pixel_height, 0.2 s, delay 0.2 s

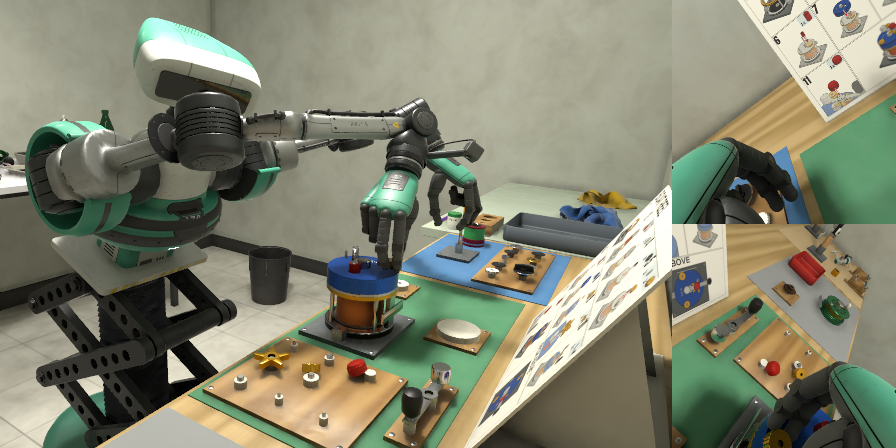R 104 240 725, 0 100 0, -40 0 -92, 19, tips 14 29 124, 24 63 125, 6 63 124, -10 41 56, -22 42 51. L 236 224 932, 0 100 0, -89 0 45, 29, tips 15 -24 124, 24 -69 125, 6 -69 125, -10 -40 66, -22 -40 59. Base. Camera 356, 1 25 97, 100 -5 0

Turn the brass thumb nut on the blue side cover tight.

R395258117500452500501t500500500i500500500m500500500r499500500l500500500 L449220132500500500501t500501501i500500500m499500501r500500500l501500499 B500500500
